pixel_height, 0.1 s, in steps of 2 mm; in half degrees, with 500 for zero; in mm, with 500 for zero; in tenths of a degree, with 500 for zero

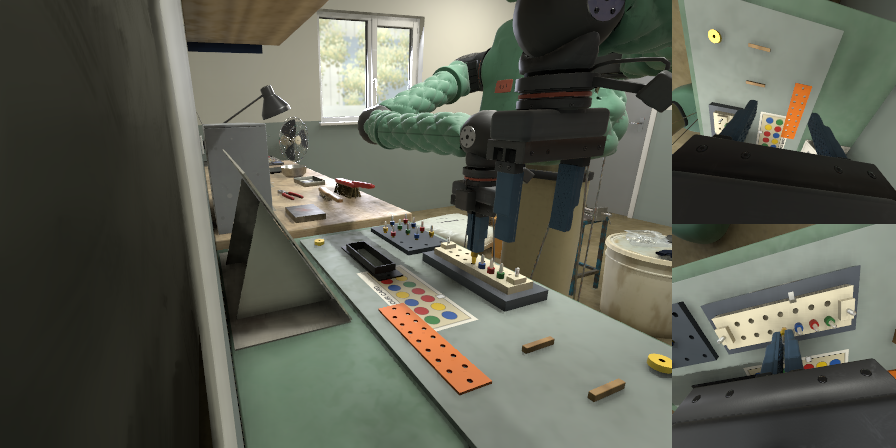R 267 250 637, 0 100 0, 36 0 -93, 5. L 216 121 365, 0 100 0, -93 0 -35, 72. Base. Camera 1193, -1 30 95, 100 3 0

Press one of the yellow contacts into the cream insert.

R475246469500500500495 L533223536 B500500500
